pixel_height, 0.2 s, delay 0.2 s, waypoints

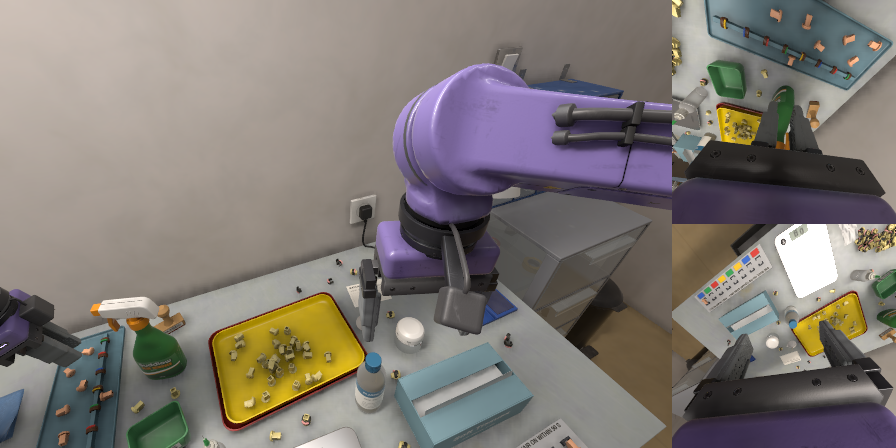R 87 292 211, 0 100 0, -100 0 -7, 94. L -452 492 297, 25 96 16, -57 1 82, 20. Base. Camera 668, 0 60 80, 100 0 0

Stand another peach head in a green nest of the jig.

R414320376 L100381060500498501500 B500500500
